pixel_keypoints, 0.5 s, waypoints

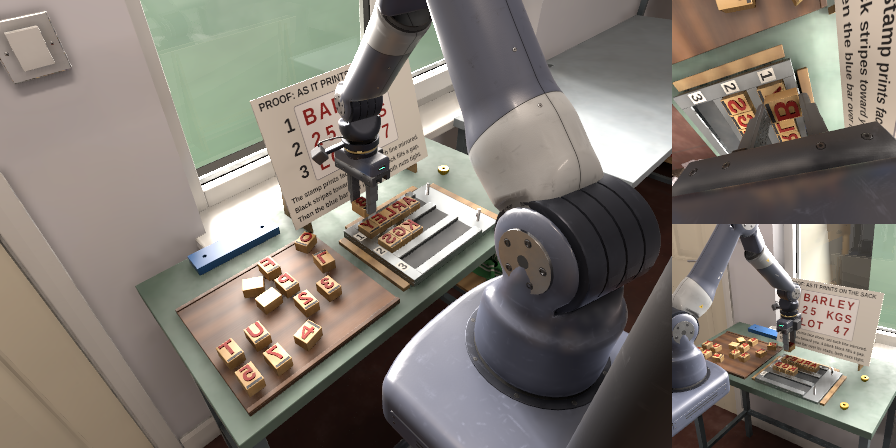R 56 -44 900, 7 78 62, -63 -45 63, 39. Base. Camera 621, -8 -78 -63

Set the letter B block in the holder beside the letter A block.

R577367568584448568567434559 B500500500
